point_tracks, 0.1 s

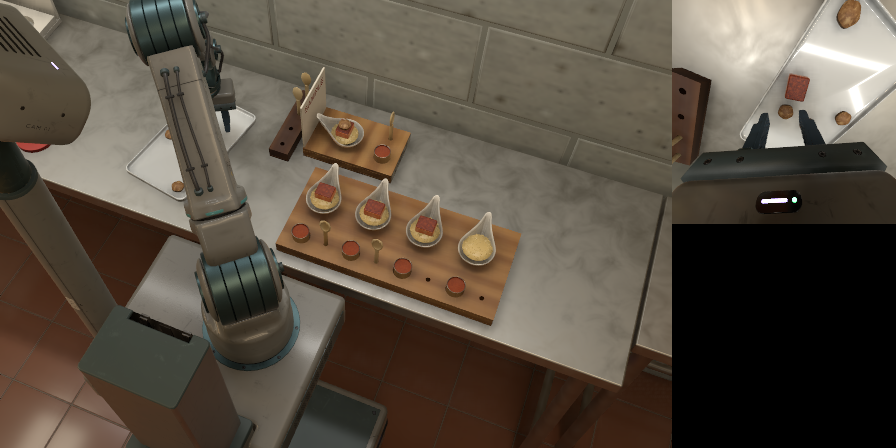R -260 -208 1589, 2 53 85, -99 12 -5, 42. Base. Camera 1279, -1 -53 -85
0: (204.0, 87.6, 1.487)
1: (228.1, 124.2, 1.591)
2: (199.0, 127.5, 1.588)
base: (0.000, 0.000, 0.000)

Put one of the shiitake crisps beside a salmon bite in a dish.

0: (202.8, 87.3, 1.491)
1: (226.8, 123.6, 1.595)
2: (197.8, 127.0, 1.591)
base: (0.000, 0.000, -0.001)
